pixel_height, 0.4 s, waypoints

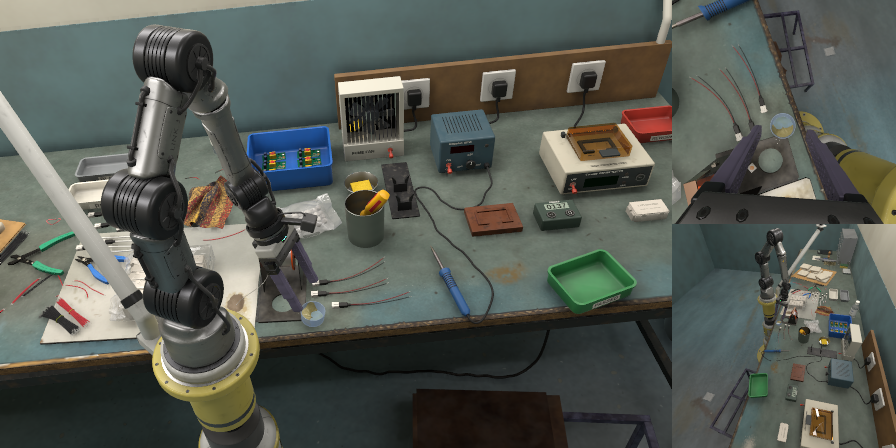R -124 862 744, 30 94 -15, -35 -3 -94, 64. Camera 942, -5 68 73, 100 7 0

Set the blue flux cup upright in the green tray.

R311309026497500498500
